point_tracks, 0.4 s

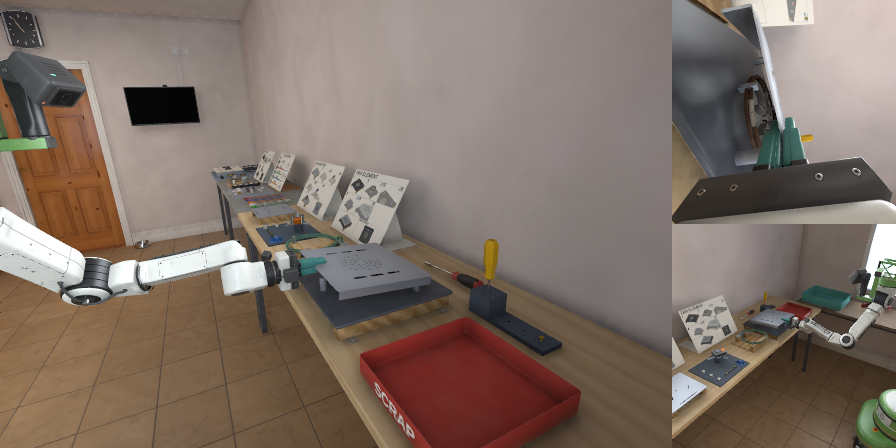R -42 109 912, 91 -14 38, -3 -96 -28, 7. Base. Camera 479, -5 -96 -29
0: (277.4, 270.9, 0.866)
1: (320.2, 266.8, 0.915)
2: (319.7, 257.9, 0.908)
base: (0.000, 0.000, 0.000)

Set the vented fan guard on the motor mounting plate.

0: (274.4, 250.1, 0.852)
1: (318.0, 244.5, 0.900)
2: (317.4, 237.6, 0.894)
